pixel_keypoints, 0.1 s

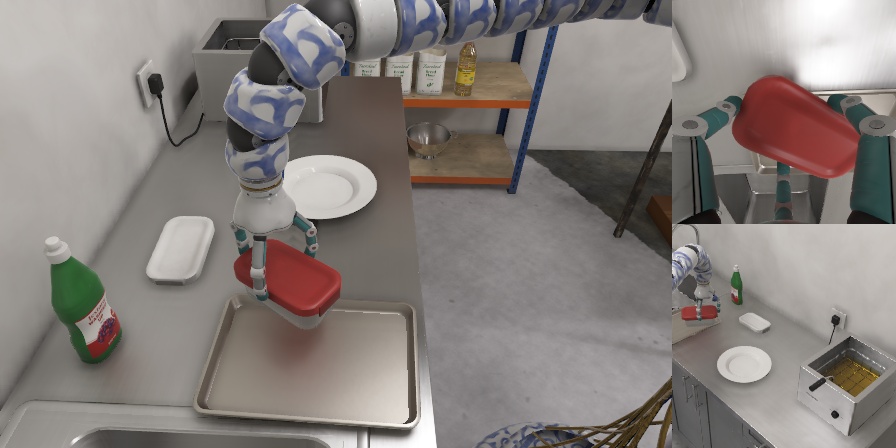R -102 63 811, 1 77 63, 80 37 -47, 105, tips 0 -59 148, 54 30 147, -53 29 147. Camera 669, -1 -77 -63

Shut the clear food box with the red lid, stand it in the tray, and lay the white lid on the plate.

R440510432418583430479621448t500519499i458483494m541485493
